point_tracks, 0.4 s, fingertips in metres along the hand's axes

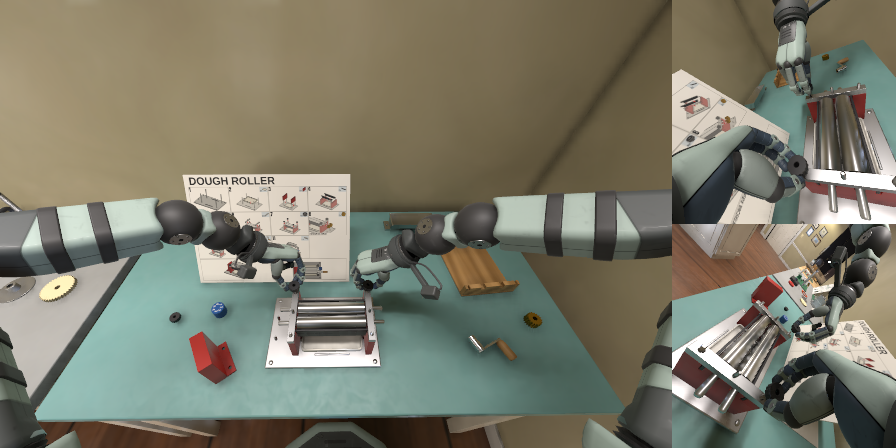R 72 135 553, -2 69 73, -99 -13 10, 17, tips 12 24 104, 20 53 105, 5 53 105, -9 36 47. L -98 132 558, 16 88 44, -76 39 -51, 16, tips 12 -23 105, 20 -54 106, 5 -50 105, -8 -35 50. Base. Camera 1481, 0 -70 -72
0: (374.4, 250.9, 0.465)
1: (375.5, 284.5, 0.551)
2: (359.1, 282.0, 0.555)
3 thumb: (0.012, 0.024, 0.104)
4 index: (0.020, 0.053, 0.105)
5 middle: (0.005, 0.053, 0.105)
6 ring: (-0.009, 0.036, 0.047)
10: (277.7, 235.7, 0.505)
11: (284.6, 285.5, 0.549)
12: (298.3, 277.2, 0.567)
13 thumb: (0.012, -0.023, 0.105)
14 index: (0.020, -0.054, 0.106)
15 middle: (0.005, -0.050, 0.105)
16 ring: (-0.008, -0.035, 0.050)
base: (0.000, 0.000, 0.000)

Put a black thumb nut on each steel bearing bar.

0: (374.8, 254.3, 0.472)
1: (372.0, 286.5, 0.558)
2: (362.5, 284.9, 0.560)
3 thumb: (0.014, 0.044, 0.097)
4 index: (0.018, 0.042, 0.102)
5 middle: (0.004, 0.043, 0.101)
10: (278.5, 237.7, 0.511)
11: (288.5, 285.3, 0.558)
12: (296.3, 280.5, 0.569)
13 thumb: (0.014, -0.028, 0.104)
14 index: (0.019, -0.048, 0.104)
